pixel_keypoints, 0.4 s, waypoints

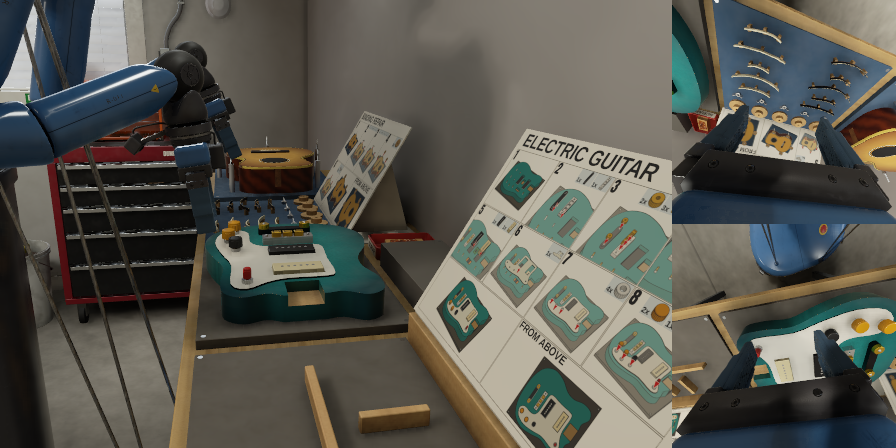R -209 -10 892, 12 95 30, -19 -28 94, 80. L -251 -178 1318, 34 86 38, -33 -27 91, 94. Base. Camera 1260, 1 -96 -28

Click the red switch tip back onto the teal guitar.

done
